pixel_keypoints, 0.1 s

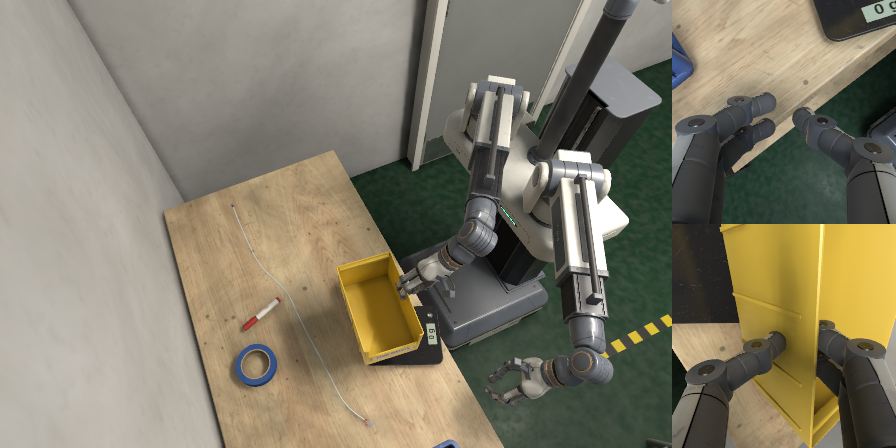R 179 173 1135, -56 58 59, -78 -13 -61, 0, tips 0 -6 144, 12 10 146, -12 10 146. L 391 399 1102, -59 41 70, 28 -70 65, 13, tips 0 16 145, 12 -14 147, -12 -14 147. Camera 1261, -5 -53 -85

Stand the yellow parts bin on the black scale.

R616595472584625481577622478t500526484i500476487m500476487 L699726500656727502655750498t500501500i500499500m500499500
